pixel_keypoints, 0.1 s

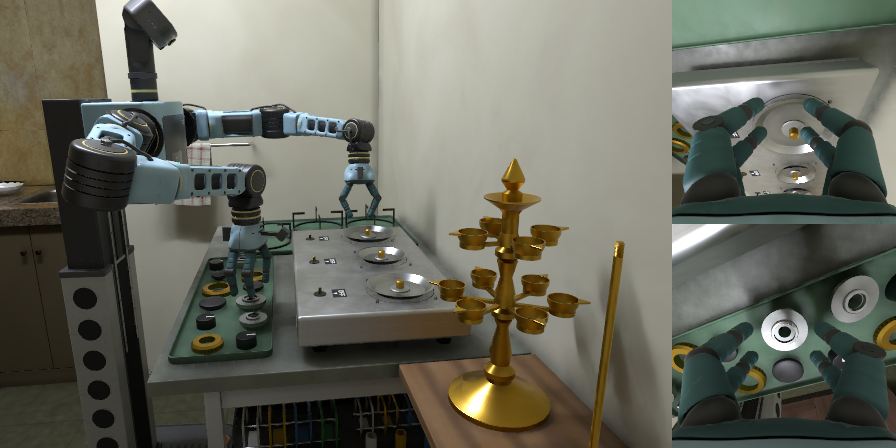R -181 125 1046, 1 97 25, -23 24 -94, 63, tips 19 -40 131, 19 39 131, -19 39 131, -19 -39 131. L 66 -31 1356, 2 100 6, 100 -2 1, 40, tips 19 28 131, 19 -28 131, -19 -28 131, -19 28 131. Base. Camera 1302, -2 -97 -25

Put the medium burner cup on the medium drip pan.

R411510502421581504405603499t500500500i500501500m500500500r500500500 L522416500535481500510482500t500500500i500500500m500499500r500500500 B500500500
